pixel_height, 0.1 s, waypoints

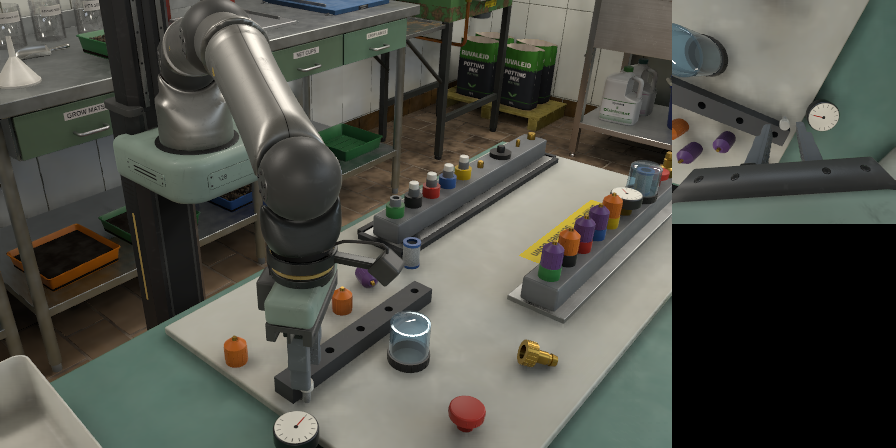R -34 479 556, 0 100 0, -22 0 -98, 32. Camera 542, 0 48 88, 100 0 0

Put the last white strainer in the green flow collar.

R306372054500499500500
